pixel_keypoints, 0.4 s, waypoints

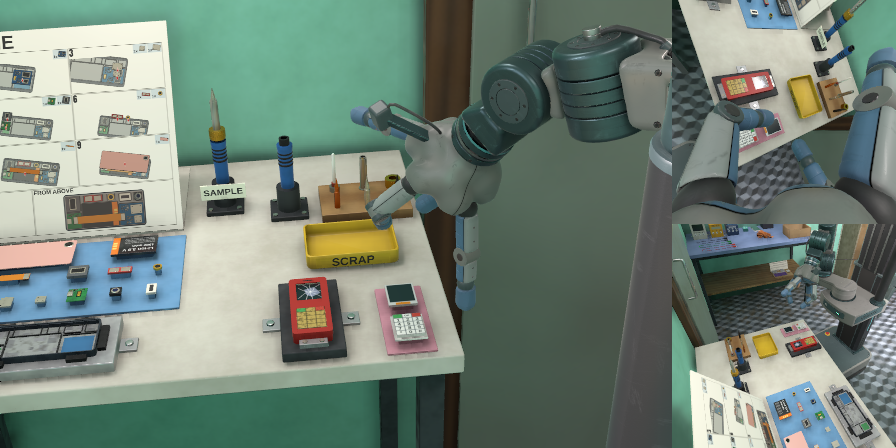R 80 -15 1067, -38 42 82, 80 -30 52, 41, tips 0 -31 155, 123 0 139, 0 29 155, -123 0 139. Base. Camera 705, -4 -85 -52

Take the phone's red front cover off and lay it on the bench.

R535386522488505514547491506t500494502i502500499m500507503r498500499 B500500500
